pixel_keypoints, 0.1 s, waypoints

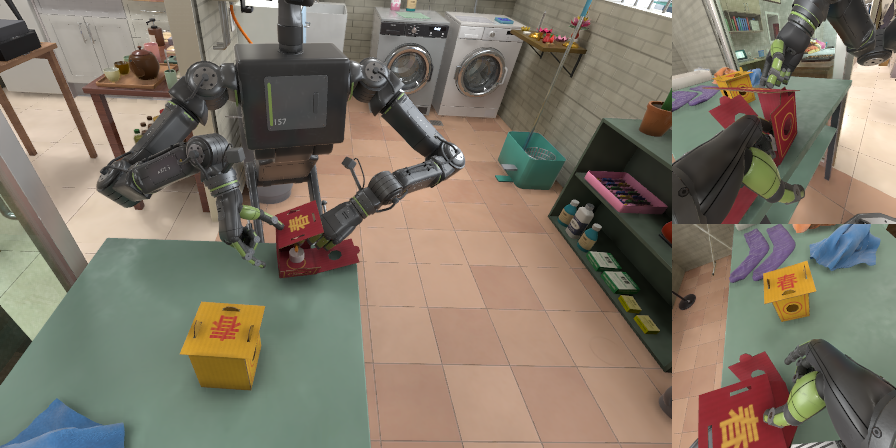R -141 43 746, 71 50 51, -35 86 -36, 51, tips 15 2 125, 15 92 125, 6 43 74, -10 40 66, -21 39 60. L -64 35 882, -58 51 64, 56 -32 77, 51, tips 15 -2 124, 16 -93 125, 6 -44 74, -10 -40 66, -21 -39 60. Base. Camera 619, 6 -77 -64

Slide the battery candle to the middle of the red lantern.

R384488501439510499427550502t497503500i500499500m500500499r500500500l500500500 L501485493483514496463531489t499501500i499500500m500500501r501500500l500500499 B500500500
